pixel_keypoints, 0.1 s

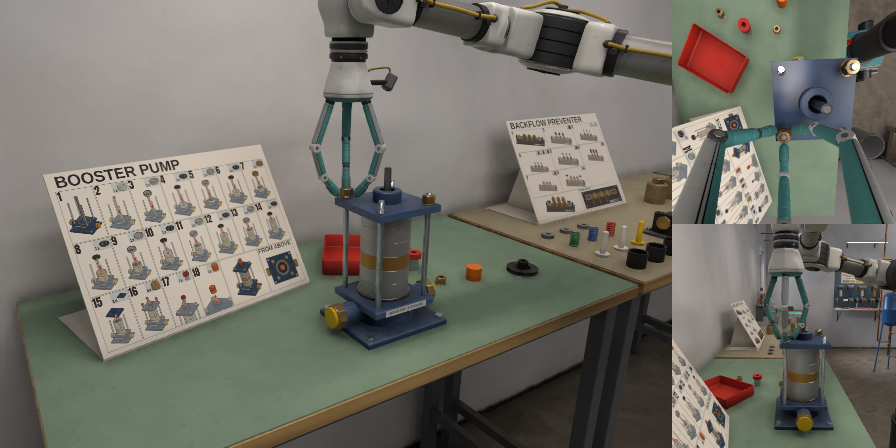R 17 -59 911, -1 95 31, 1 31 -95, 25, tips 0 -18 199, 17 10 199, -16 9 199. Camera 458, 1 -95 -31

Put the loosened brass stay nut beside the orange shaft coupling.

R511337500518441498500450503t500499501i501500500m499500501
